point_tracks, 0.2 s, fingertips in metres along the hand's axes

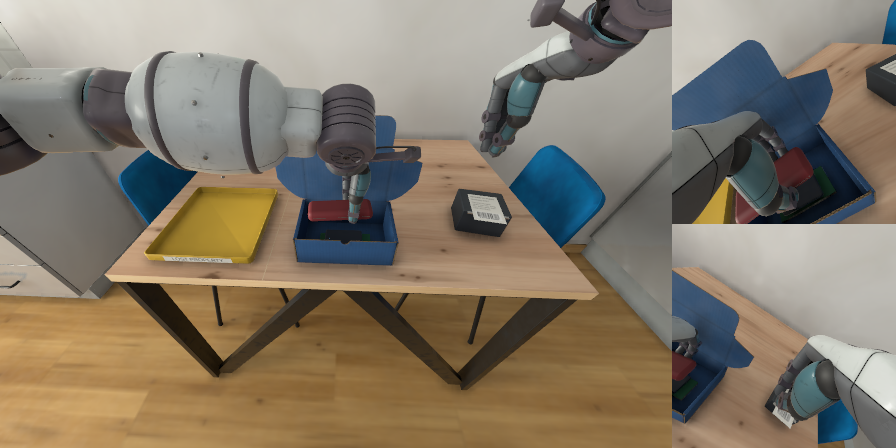R 283 -143 438, 0 74 67, 7 -67 74, 0, tips 21 50 153, 30 65 155, 6 63 154. L 40 -43 572, 0 75 67, -4 66 -75, 51, tips 22 -22 153, 30 -94 155, 6 -93 154. Base. Head 4 42. Camera 1243, 0 -74 -67
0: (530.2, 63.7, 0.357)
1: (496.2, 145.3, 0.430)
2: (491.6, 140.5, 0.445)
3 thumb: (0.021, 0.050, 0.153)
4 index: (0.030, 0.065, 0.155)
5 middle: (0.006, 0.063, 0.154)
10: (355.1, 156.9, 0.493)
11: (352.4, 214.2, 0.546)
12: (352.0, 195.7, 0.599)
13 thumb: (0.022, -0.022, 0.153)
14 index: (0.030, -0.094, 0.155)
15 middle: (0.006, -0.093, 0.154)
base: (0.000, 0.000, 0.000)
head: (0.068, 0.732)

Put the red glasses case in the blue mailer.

0: (530.2, 64.1, 0.358)
1: (496.4, 145.6, 0.431)
2: (491.6, 140.7, 0.446)
3 thumb: (0.022, 0.052, 0.152)
4 index: (0.030, 0.062, 0.154)
10: (356.5, 157.1, 0.494)
11: (353.6, 212.2, 0.553)
12: (353.2, 197.5, 0.595)
13 thumb: (0.023, -0.039, 0.150)
14 index: (0.030, -0.081, 0.153)
15 middle: (0.006, -0.088, 0.153)
